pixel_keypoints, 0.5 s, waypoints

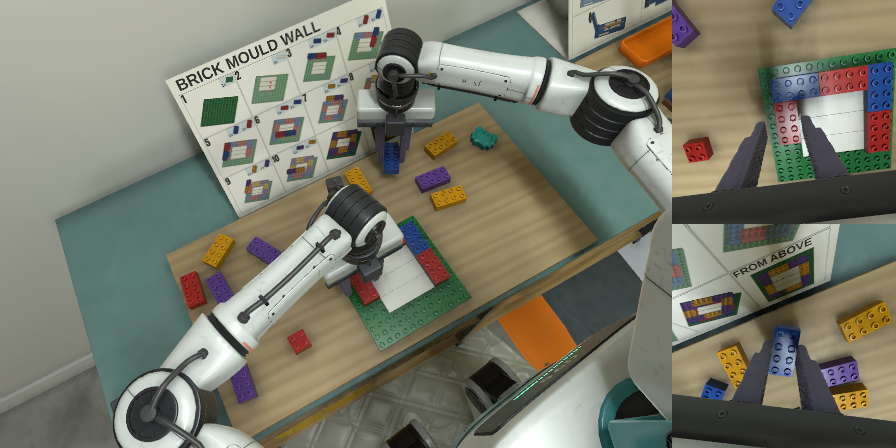R 110 -138 906, 6 43 90, 100 1 -8, 30. L 41 98 794, 7 42 90, 87 -47 15, 45. Base. Camera 834, -6 -42 -90

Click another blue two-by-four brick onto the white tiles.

R554419383546474395557471400 L431538477460566479429588481 B500500500
